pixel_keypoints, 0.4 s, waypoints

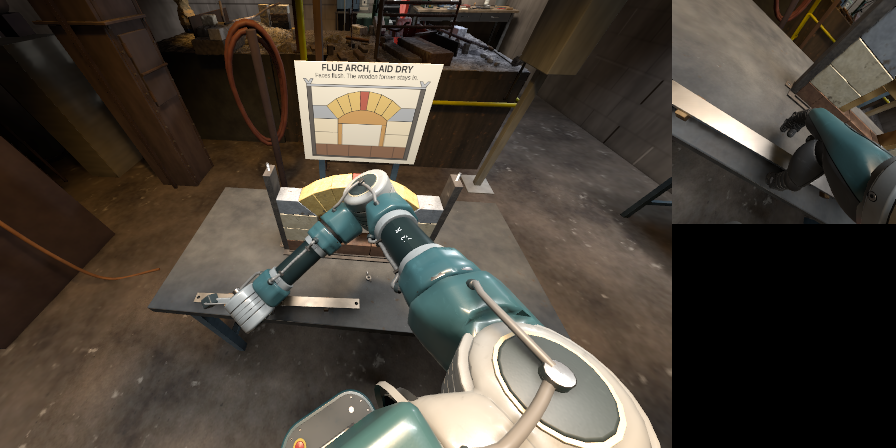R -178 214 656, 0 66 75, 4 -75 66, 68, tips 15 5 124, 24 89 126, 7 88 125, -10 41 66, -21 39 59. Base. Camera 682, 0 -66 -75

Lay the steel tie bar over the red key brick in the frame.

R431583526438625540442597507t501525498i499485499m500484498r500500497l500500498 B500500500
